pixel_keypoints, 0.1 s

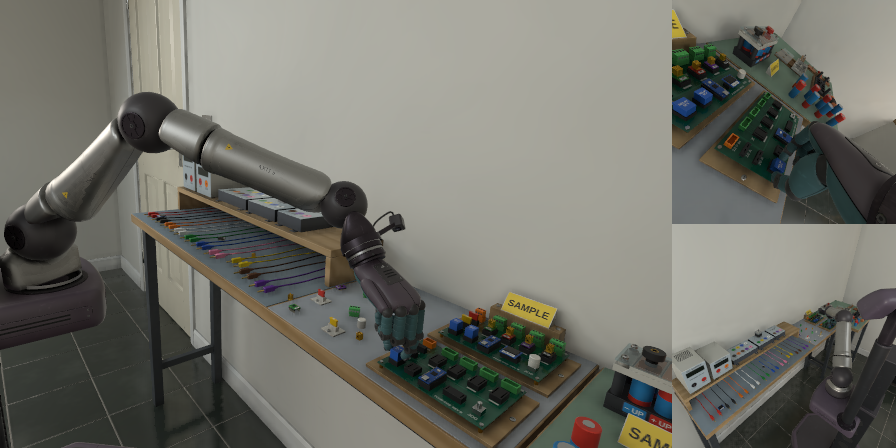R 94 189 630, -2 97 23, 65 18 -74, 8, tips 15 30 124, 15 64 126, 7 43 72, -10 40 66, -22 40 58. Base. Camera 375, 6 -97 -24

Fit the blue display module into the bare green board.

R565562495555668493567677498t499500500i500500500m500500501r500500500l501500501 B500500500
